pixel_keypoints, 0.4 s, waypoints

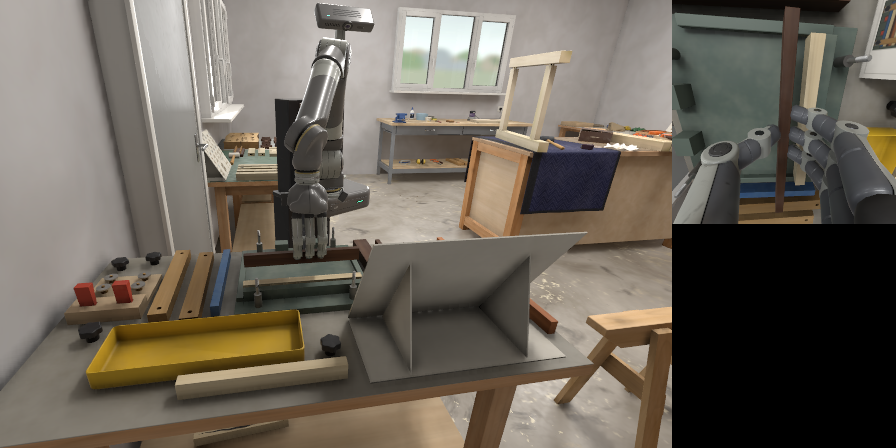R -72 64 906, -1 95 32, 18 31 -93, 8, tips 0 -16 174, 30 15 177, 0 15 177, -30 15 178. Base. Camera 1353, 3 -93 -37

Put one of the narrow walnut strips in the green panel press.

R471476506471540501471544509t500522489i500487495m500487495r500487495
